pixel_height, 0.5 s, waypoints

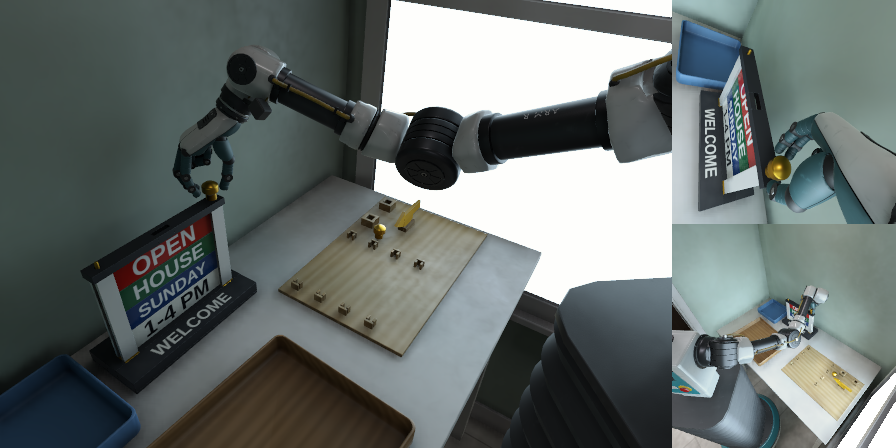R -213 440 723, 0 100 0, -94 0 -33, 33, tips 15 23 125, 24 71 126, 6 71 125, -10 40 65, -21 38 58. Base. Camera 698, 2 58 81, 100 -3 0

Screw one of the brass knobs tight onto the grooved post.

R208184258499469500501t500501499i500500500m500500500r500500501l501501501 B500500500
